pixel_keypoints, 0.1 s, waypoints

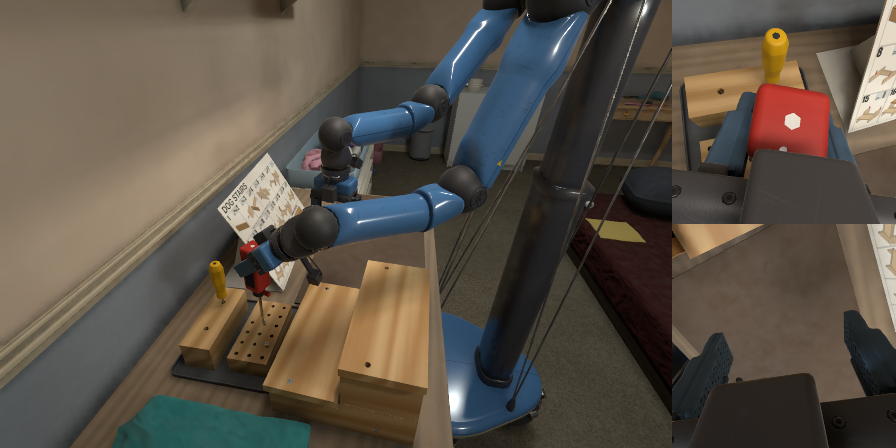R -1 -5 860, 0 85 53, -90 -23 37, 94. L -181 83 727, -66 34 67, 52 -43 74, 46. Base. Camera 681, 0 -85 -52

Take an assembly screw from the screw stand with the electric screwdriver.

R498430501520503500479489500 L446529497424544493405565502 B501500500
